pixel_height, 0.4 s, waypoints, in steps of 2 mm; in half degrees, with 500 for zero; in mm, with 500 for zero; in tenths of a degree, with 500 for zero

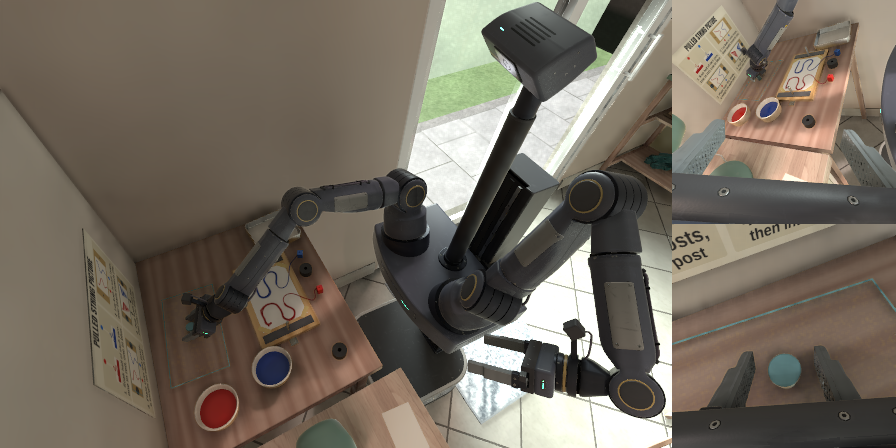R -427 1018 432, -71 70 -9, -12 0 99, 56. L 297 678 242, -80 44 41, 60 51 62, 110. Base. Camera 1891, 1 77 64, 100 -2 0

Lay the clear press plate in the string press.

R188327437499500500460 L482352606500500500500
